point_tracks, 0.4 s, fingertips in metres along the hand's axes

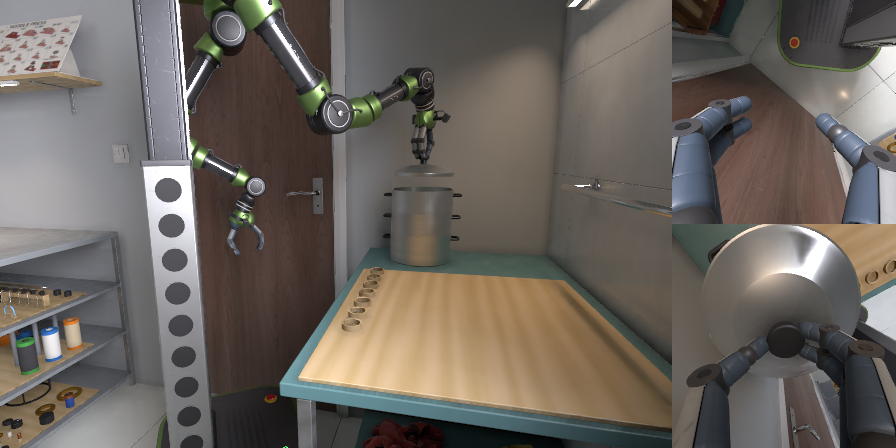R 291 -230 1239, -4 99 12, -62 7 -78, 27, tips 0 -22 145, 12 23 146, -12 21 146. L -328 93 1393, 15 96 22, -93 22 -30, 64, tips 0 41 145, 12 -40 146, -12 -40 146. Base. Camera 1163, -1 -98 -18
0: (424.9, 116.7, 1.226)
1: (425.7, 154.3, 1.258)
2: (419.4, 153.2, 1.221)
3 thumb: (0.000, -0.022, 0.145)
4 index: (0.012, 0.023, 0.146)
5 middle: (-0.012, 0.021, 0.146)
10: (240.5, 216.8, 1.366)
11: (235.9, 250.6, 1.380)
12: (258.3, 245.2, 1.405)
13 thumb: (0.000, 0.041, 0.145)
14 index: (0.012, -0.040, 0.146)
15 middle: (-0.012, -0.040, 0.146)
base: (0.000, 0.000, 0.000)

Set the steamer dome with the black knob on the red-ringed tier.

0: (423.5, 127.5, 1.268)
1: (423.3, 163.5, 1.295)
2: (419.7, 163.0, 1.269)
3 thumb: (0.000, 0.002, 0.136)
4 index: (0.012, 0.002, 0.139)
5 middle: (-0.012, 0.002, 0.139)
10: (240.4, 216.8, 1.366)
11: (235.8, 250.6, 1.380)
12: (258.3, 245.2, 1.406)
